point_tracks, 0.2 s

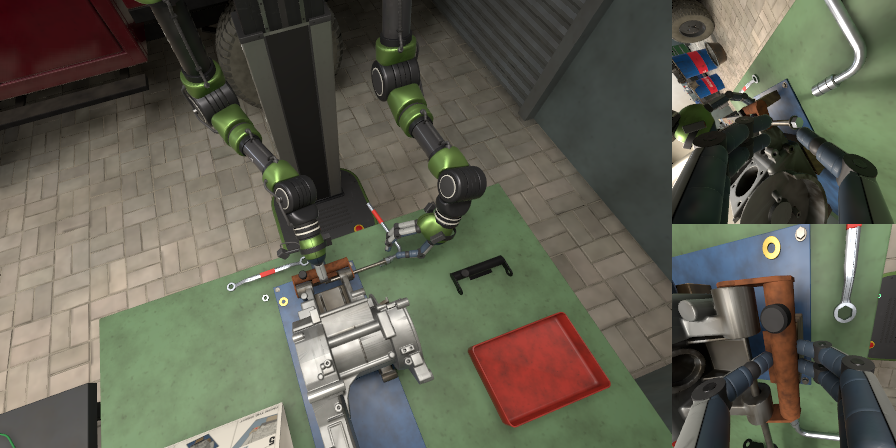R -41 124 858, 13 64 76, -31 -70 64, 21, tips 0 -19 144, 12 19 145, -12 19 145. L 153 64 830, -72 47 51, 69 60 41, 28, tips 0 23 146, 12 -22 147, -12 -22 147. Base. Camera 1682, -5 -44 -90
0: (311.2, 243.2, 0.766)
1: (321.9, 276.3, 0.845)
2: (317.5, 263.8, 0.871)
3: (0.000, -0.019, 0.144)
4: (0.012, 0.019, 0.145)
5: (-0.012, 0.019, 0.145)
10: (436.1, 226.2, 0.769)
11: (400.5, 253.4, 0.840)
12: (389.1, 242.8, 0.820)
13: (0.000, 0.023, 0.146)
14: (0.012, -0.022, 0.147)
15: (-0.012, -0.022, 0.147)
base: (0.000, 0.000, 0.000)

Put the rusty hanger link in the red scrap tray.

0: (311.2, 243.5, 0.767)
1: (320.9, 274.1, 0.850)
2: (318.1, 266.1, 0.867)
3: (0.000, 0.006, 0.132)
4: (0.012, 0.000, 0.138)
5: (-0.012, 0.000, 0.138)
10: (423.4, 223.8, 0.736)
11: (397.3, 253.7, 0.822)
12: (383.2, 241.9, 0.818)
